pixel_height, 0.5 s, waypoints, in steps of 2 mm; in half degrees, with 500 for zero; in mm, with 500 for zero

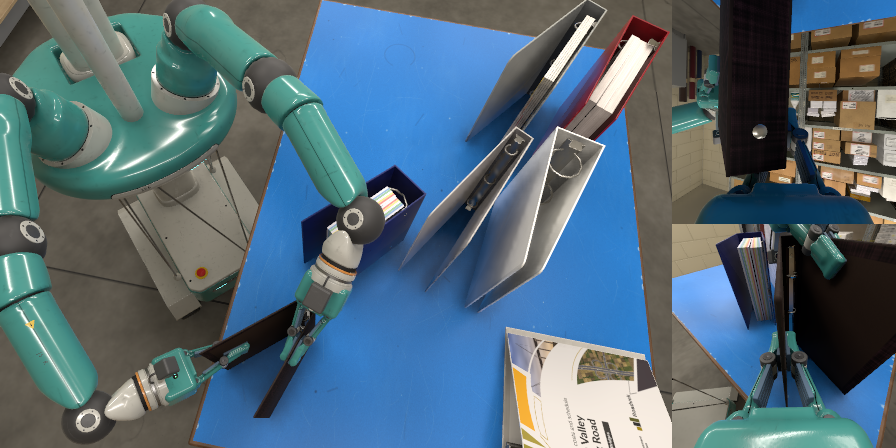R -131 771 113, 84 26 48, 49 0 -87, 2. L -35 702 94, -42 50 -75, 87 0 -49, 2. Camera 1794, 4 91 41, 100 -5 0

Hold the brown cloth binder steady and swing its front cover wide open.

R234337512500515500498 L293351546500500500498
